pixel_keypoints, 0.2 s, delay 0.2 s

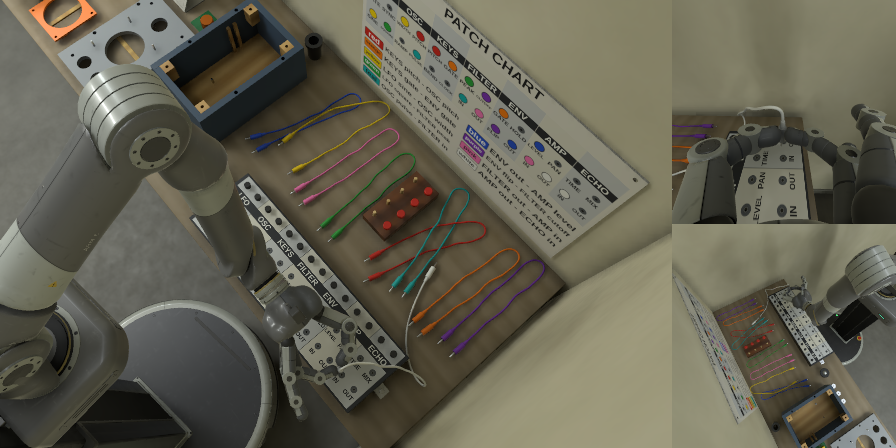R 5 262 1022, 63 77 6, -76 63 -15, 3, tips 0 -16 158, 30 96 175, 0 10 161, -30 97 175. Base. Camera 1184, -2 -32 -95

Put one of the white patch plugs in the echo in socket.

R463646527507716524500725524t500513491i500496502m500482488r500495502 B500500500
